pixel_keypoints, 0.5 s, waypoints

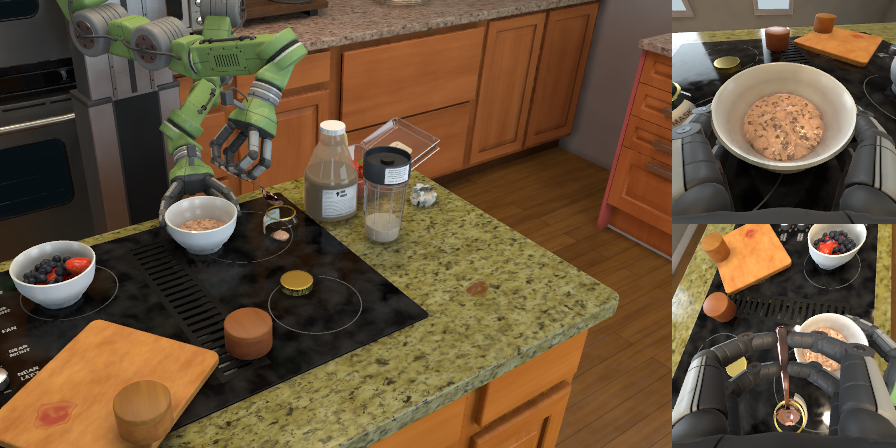R -195 -90 1289, -37 92 -7, -74 -25 63, 8, tips 18 -13 130, 18 11 129, -18 11 130, -18 -10 130. L -274 -4 1405, 27 82 -51, -95 14 -28, 126, tips 18 75 145, 18 -73 144, -18 -57 148, -18 58 148. Camera 779, 3 -85 -52

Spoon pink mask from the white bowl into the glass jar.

R408344486391437498384433495t500502499i500495497m500498500r500504497 L355427500330502501398488499t500490503i500519504m500506501r500493501
